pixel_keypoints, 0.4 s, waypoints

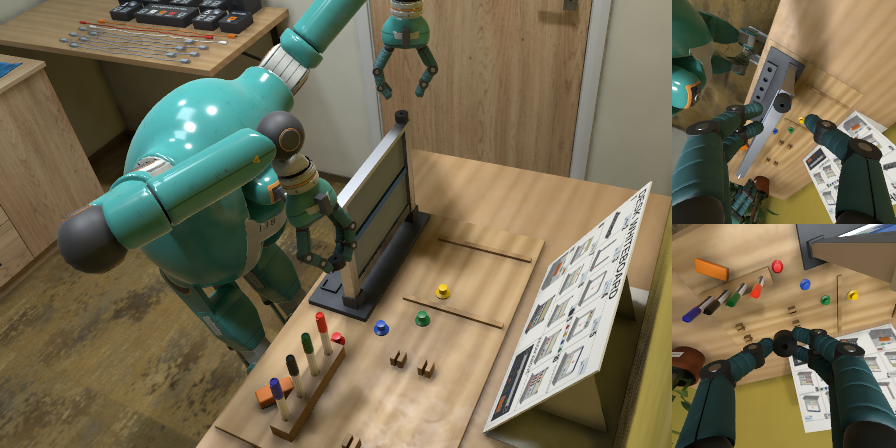R -3 56 1037, 34 80 50, 68 -57 45, 18, tips 0 -19 145, 12 16 147, -12 16 146. L 135 -268 1240, 3 83 56, 100 3 -9, 45, tips 0 32 145, 12 -31 147, -12 -31 146. Base. Camera 980, -14 -75 -65

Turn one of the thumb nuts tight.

R465424499492521494496509495t500515494i500487495m500489496 L560216495574295513552311488t500500500i500500500m500500500 B500500500
